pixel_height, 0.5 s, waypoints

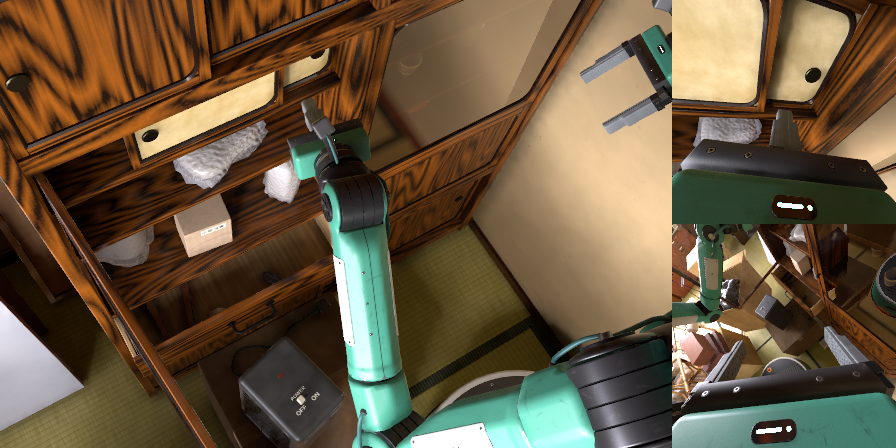R 490 943 644, -71 66 -25, -4 31 95, 110. L 50 998 636, -29 31 90, 94 -7 32, 0. Camera 1581, 8 91 41, 100 -9 0

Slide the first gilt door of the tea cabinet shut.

R600098637500500500500 L302093574500500500501
